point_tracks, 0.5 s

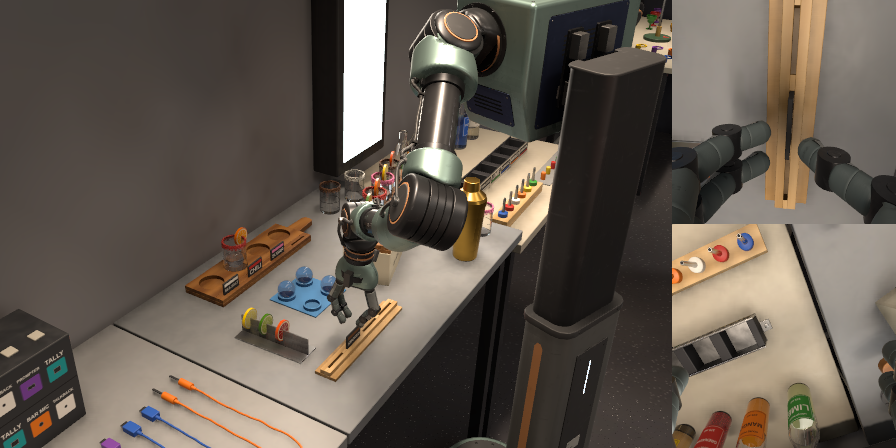R 357 -284 2024, 0 88 48, -79 29 -54, 126, tips 0 -75 146, 12 74 147, -12 74 147. L 34 192 1494, -7 85 52, 85 32 -42, 18, tips 0 18 146, 12 -17 146, -12 -17 147. Base. Camera 970, 0 -88 -48
0: (466.8, 79.5, 1.967)
1: (480.8, 115.7, 2.064)
2: (444.4, 127.1, 1.985)
3: (0.000, -0.075, 0.146)
4: (0.012, 0.074, 0.147)
5: (-0.012, 0.074, 0.147)
10: (356.5, 268.4, 1.432)
11: (359.6, 319.7, 1.486)
12: (343.8, 312.7, 1.502)
13: (0.000, 0.018, 0.146)
14: (0.012, -0.017, 0.146)
15: (-0.012, -0.017, 0.147)
base: (0.000, 0.000, 0.000)

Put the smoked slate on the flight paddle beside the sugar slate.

0: (467.0, 79.5, 1.967)
1: (480.9, 115.7, 2.064)
2: (444.5, 127.1, 1.985)
10: (357.1, 283.8, 1.450)
11: (360.2, 334.0, 1.504)
12: (344.5, 326.9, 1.520)
